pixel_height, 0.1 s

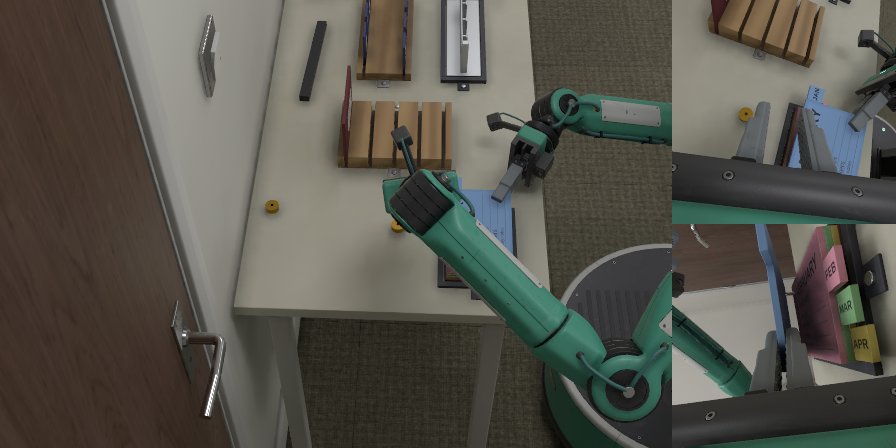R 218 1279 1082, -56 17 -81, 3 98 18, 5. L 78 1168 1021, 5 66 75, 99 -12 4, 26. Base. Camera 1345, -4 78 63, 100 5 0

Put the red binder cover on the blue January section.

R498199058500500500495 L397164174503503504500 B500500500
